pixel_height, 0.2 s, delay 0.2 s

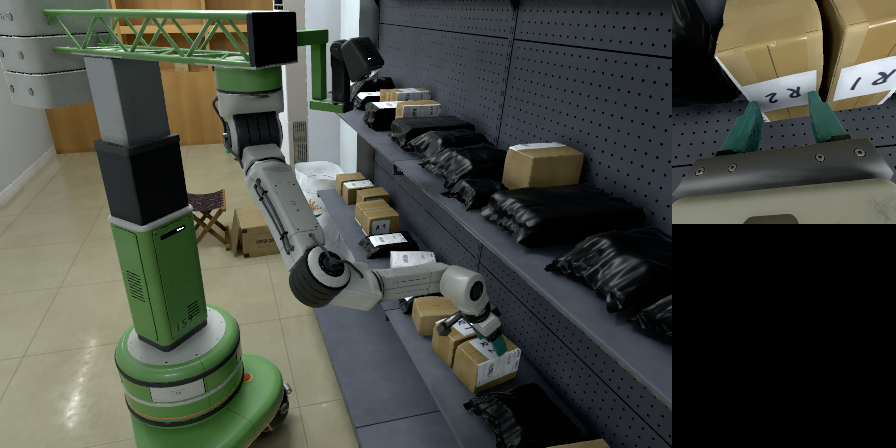R 385 757 909, 46 86 20, -40 0 92, 58. Camera 867, 0 43 90, 100 0 0

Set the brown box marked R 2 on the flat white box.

R494345106500500500536
